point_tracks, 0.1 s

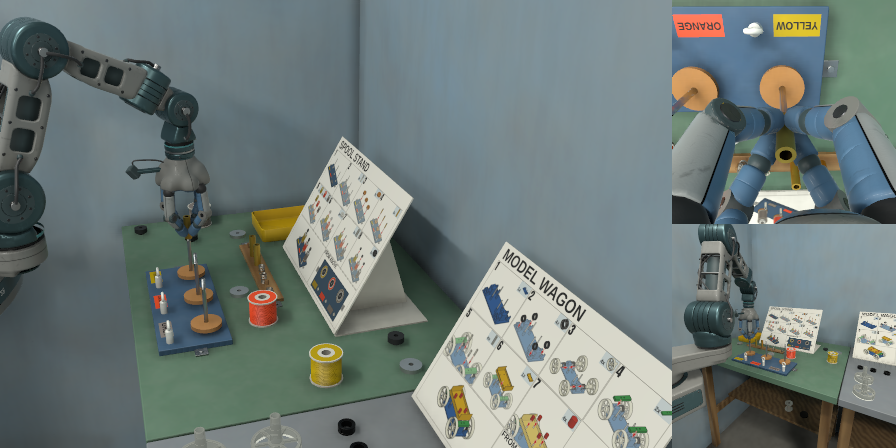R -315 6 1573, 0 91 41, 47 -37 80, 8, tips 0 -12 157, 14 0 157, 0 15 157, -14 0 157. Base. Camera 1544, 0 -92 -39
0: (181.0, 172.6, 1.523)
1: (181.9, 228.3, 1.561)
2: (190.3, 223.3, 1.584)
3: (0.000, -0.012, 0.157)
4: (0.014, 0.000, 0.157)
5: (0.000, 0.015, 0.157)
6: (-0.014, 0.000, 0.157)
base: (0.000, 0.000, 0.000)

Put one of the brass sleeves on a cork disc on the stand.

0: (181.3, 175.2, 1.525)
1: (183.4, 230.0, 1.567)
2: (189.4, 226.5, 1.583)
3: (0.000, -0.001, 0.152)
4: (-0.003, 0.001, 0.147)
5: (0.001, -0.004, 0.146)
6: (0.003, 0.001, 0.147)
